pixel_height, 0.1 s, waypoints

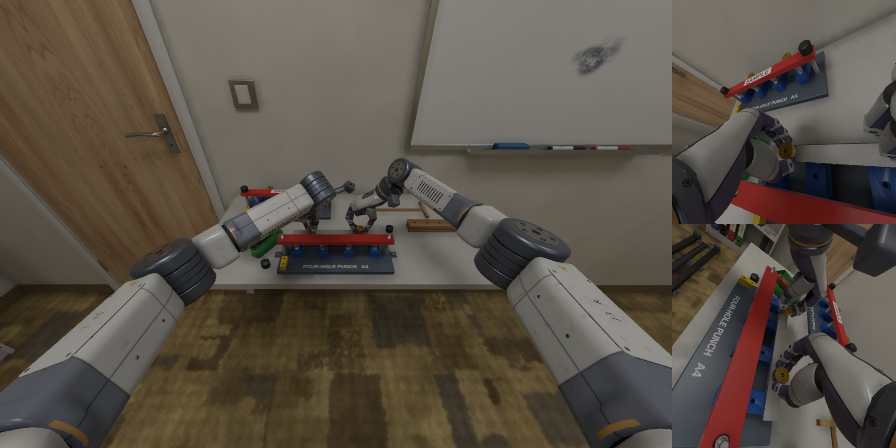R 80 470 578, 0 100 0, -96 0 27, 20, tips 15 29 124, 23 63 125, 6 65 125, -10 43 56, -22 42 51. L -80 471 578, 0 100 0, 48 0 -88, 20, tips 14 -30 124, 24 -65 125, 6 -64 125, -10 -43 56, -22 -41 51. Base. Head 0 38. Camera 528, 0 62 79, 100 0 0

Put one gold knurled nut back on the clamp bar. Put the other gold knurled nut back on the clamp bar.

R360227058500501499485t500510498i499495499m500494498r500500500l501499501 L310227057500500500486t502485496i499509497m500506498r500500500l501501500 B500500500 E498500
